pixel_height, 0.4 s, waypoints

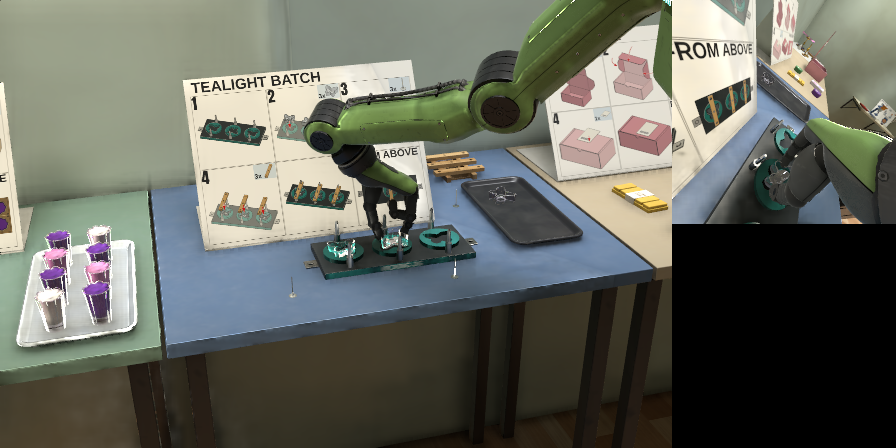R 79 606 1217, 2 100 -7, 97 0 23, 16, tips 16 24 125, 15 66 126, 7 44 68, -10 41 61. Base. Camera 648, -1 44 90, 100 3 0

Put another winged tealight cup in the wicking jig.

R392233034500501500485t501505499i500495499m500500500r500500500 B500500500
